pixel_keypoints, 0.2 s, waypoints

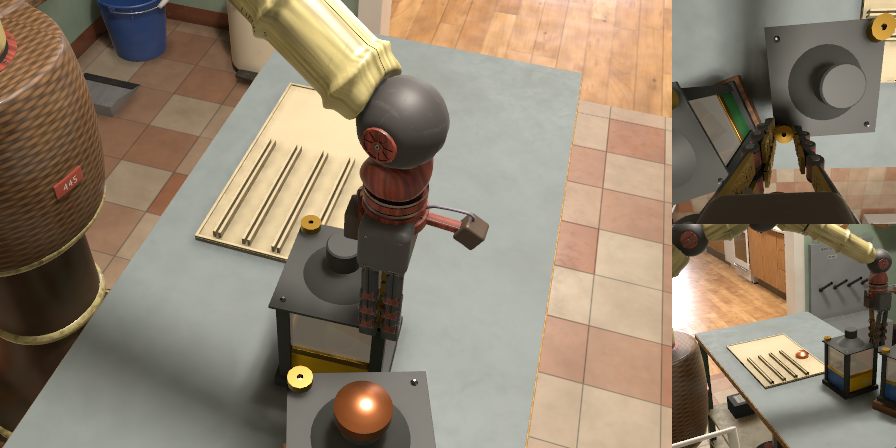R 55 101 852, -1 69 72, 28 -69 66, 24. Base. Camera 881, 2 -69 -72

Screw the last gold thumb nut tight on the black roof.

R552527504542640513549621494 B500500500
